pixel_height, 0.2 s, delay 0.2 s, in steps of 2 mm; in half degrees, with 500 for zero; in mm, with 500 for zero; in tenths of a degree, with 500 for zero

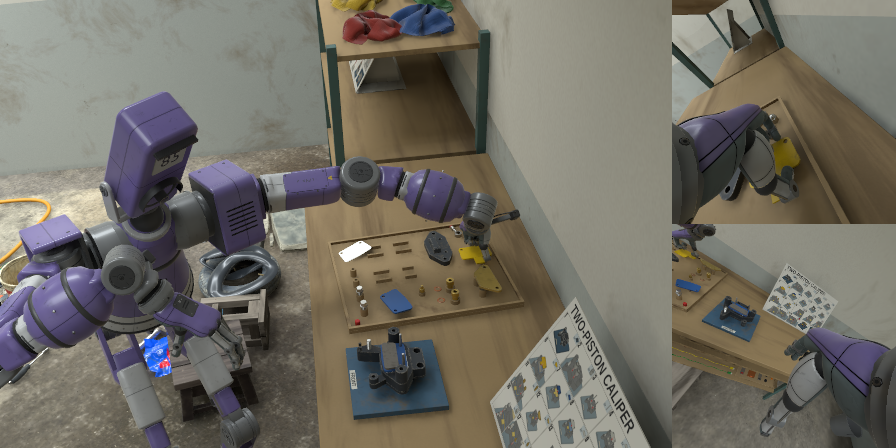R -298 925 1004, 1 100 0, 99 -1 -14, 96, tips 15 -12 123, 21 106 124, 4 106 125, -13 107 122. L 291 1175 1592, 14 99 -2, 13 -4 -99, 28, tips 16 -18 107, 16 -77 107, 6 -44 69, -10 -40 61. Base. Camera 2014, -4 55 83, 100 7 0

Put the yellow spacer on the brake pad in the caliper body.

R207352545 L481248426500500500485t500495499i501506499m500500496r500499496 B500500500
